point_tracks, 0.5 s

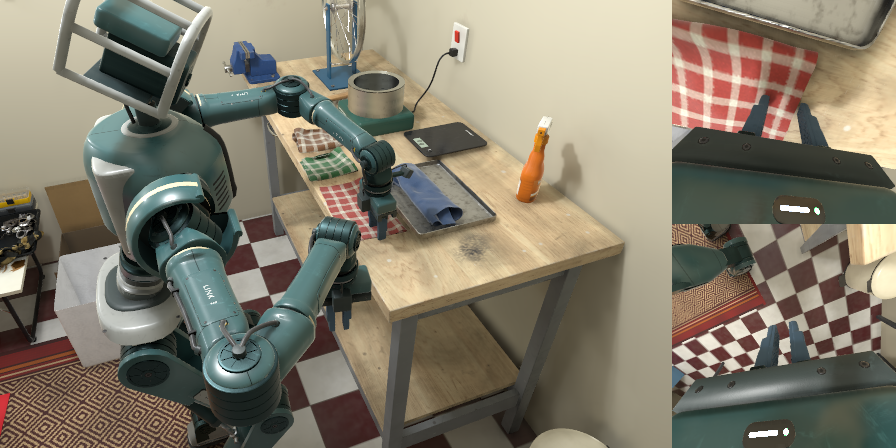R 5 187 946, 1 79 61, 99 -11 13, 16. L 101 11 1218, 5 74 67, 35 61 -71, 41. Base. Camera 1647, -1 -79 -61
0: (337.3, 275.4, 0.873)
1: (328.4, 322.9, 0.944)
2: (347.0, 320.3, 0.948)
10: (376.5, 188.6, 1.137)
11: (381.5, 235.2, 1.196)
12: (371.4, 219.8, 1.239)
base: (0.000, 0.000, 0.000)

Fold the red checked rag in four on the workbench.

0: (337.3, 275.4, 0.873)
1: (328.5, 322.9, 0.944)
2: (347.1, 320.3, 0.948)
10: (376.6, 189.8, 1.140)
11: (381.1, 235.7, 1.200)
12: (371.9, 221.6, 1.239)
